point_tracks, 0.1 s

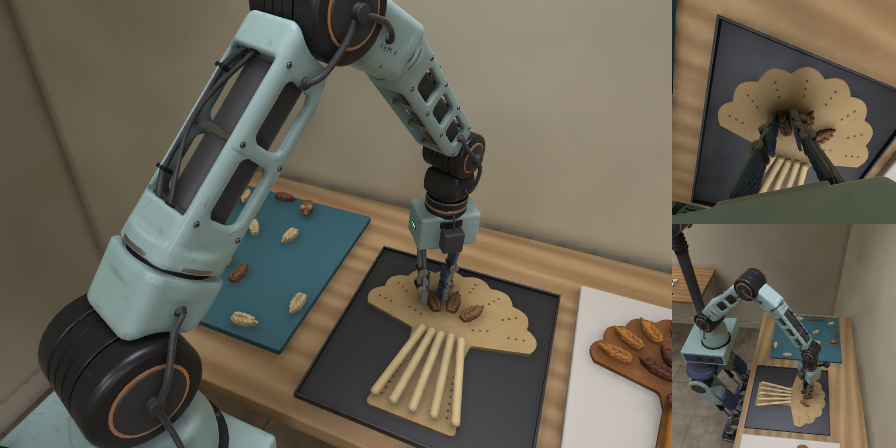R 171 116 901, 1 79 61, 98 -12 13, 24. Base. Camera 674, -1 -80 -60
0: (440.0, 236.1, 0.828)
1: (420.3, 290.7, 0.899)
2: (444.2, 287.4, 0.904)
base: (0.000, 0.000, 0.000)

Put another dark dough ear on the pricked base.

0: (440.4, 230.6, 0.822)
1: (420.6, 286.1, 0.892)
2: (444.7, 282.8, 0.898)
